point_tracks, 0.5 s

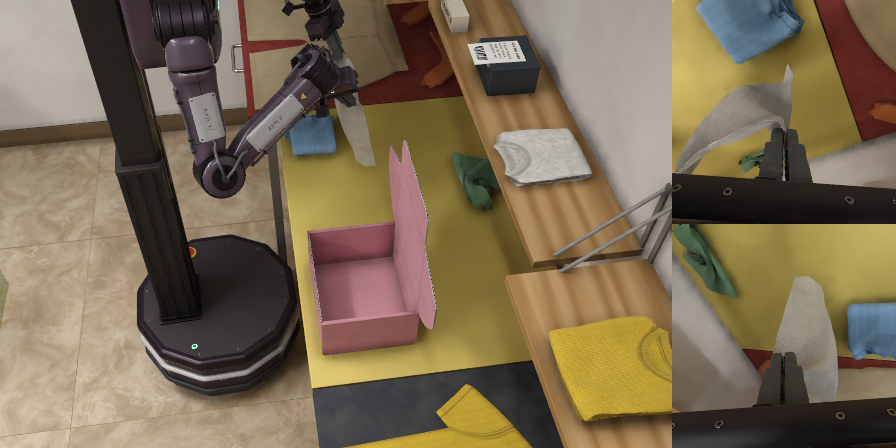R 34 -294 1768, 43 25 87, -90 19 39, 2. L 7 -440 1897, 36 69 63, 43 -72 54, 3. Base. Camera 1397, -1 -66 -75
0: (327.1, 79.3, 1.664)
1: (353.3, 99.1, 1.764)
2: (345.0, 101.4, 1.772)
10: (320.1, 11.1, 1.821)
11: (339.5, 49.0, 1.903)
12: (335.8, 54.3, 1.891)
base: (0.000, 0.000, 0.000)

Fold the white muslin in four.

0: (328.1, 83.9, 1.679)
1: (352.5, 105.1, 1.779)
2: (344.9, 107.1, 1.787)
10: (320.6, 17.7, 1.834)
11: (337.9, 54.3, 1.921)
12: (336.4, 60.1, 1.904)
